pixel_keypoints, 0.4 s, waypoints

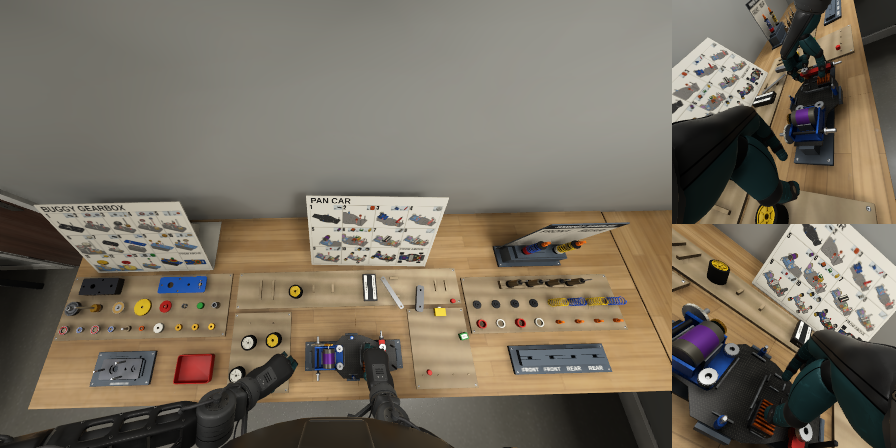R 97 406 720, 1 38 93, -1 -93 38, 23, tips 19 21 125, 15 76 125, 7 44 74, -10 40 66. L -144 407 674, -1 36 93, -81 54 -21, 17, tips 15 -24 124, 15 -70 125, 6 -43 74, -10 -40 66. Base. Head 0 69. Camera 886, 0 -36 -93

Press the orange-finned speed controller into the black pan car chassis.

R537726494532729493531698498t497497499i500500500m500500500r500500500 L438730500441723499455707501t500500500i500501500m500500500r500499499 B500500500 E499500
